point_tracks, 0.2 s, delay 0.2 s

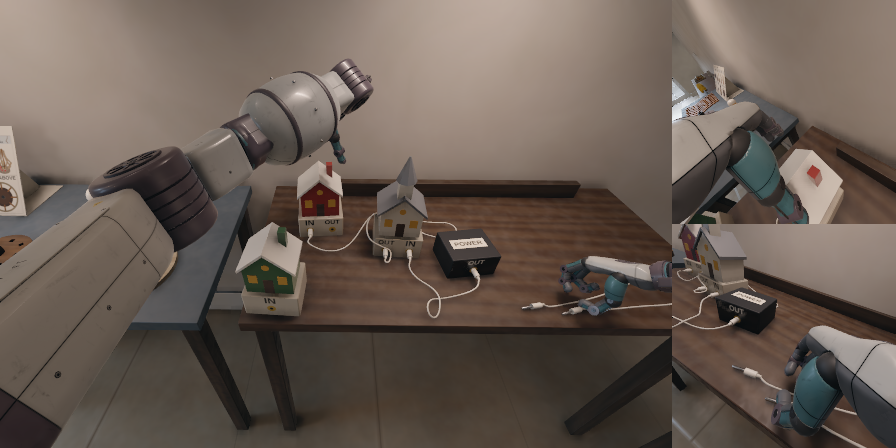R 594 187 802, -34 77 55, -22 -63 75, 14, tips 24 34 134, 26 82 135, 9 54 93. L -50 -200 897, 8 62 78, 89 30 -33, 119, tips 22 14 152, 30 -128 154, 6 -130 155. Base. Camera 703, 0 -76 -64
0: (611.3, 264.3, 0.736)
1: (577.7, 303.2, 0.789)
2: (567.3, 292.3, 0.815)
3: (0.024, 0.034, 0.134)
4: (0.026, 0.082, 0.135)
5: (0.009, 0.054, 0.093)
10: (310.9, 113.3, 0.803)
11: (339.4, 157.0, 0.874)
12: (295.8, 145.9, 0.920)
13: (0.022, 0.014, 0.152)
14: (0.030, -0.128, 0.154)
15: (0.006, -0.130, 0.155)
base: (0.000, 0.000, 0.000)

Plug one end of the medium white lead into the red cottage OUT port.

0: (583.4, 269.7, 0.745)
1: (550.8, 307.6, 0.797)
2: (541.2, 296.6, 0.822)
4: (0.026, 0.082, 0.136)
5: (0.008, 0.054, 0.092)
10: (311.0, 113.8, 0.804)
11: (339.4, 157.4, 0.875)
12: (295.9, 146.2, 0.921)
14: (0.030, -0.130, 0.154)
